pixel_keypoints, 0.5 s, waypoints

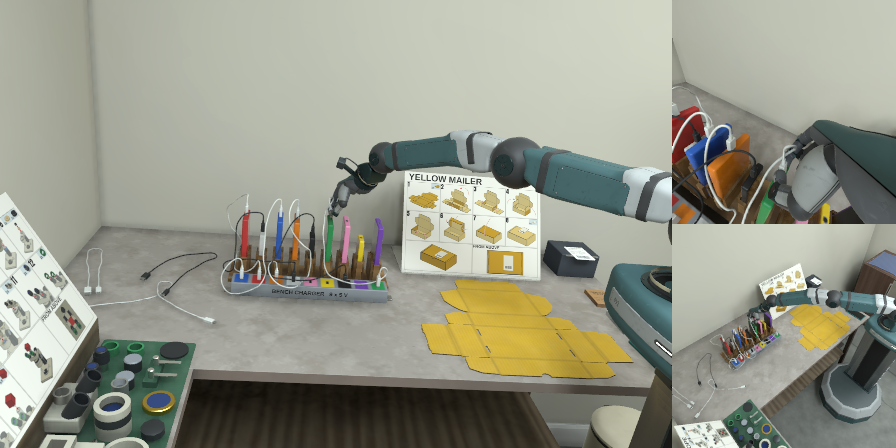R -15 -23 1483, -50 84 19, -13 -29 95, 1, tips 19 36 108, 18 59 108, 6 45 62. Base. Camera 707, 10 -93 -37

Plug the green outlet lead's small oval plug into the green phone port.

R516431501494490504493488499t501517489i504484490m500500500 B500500500
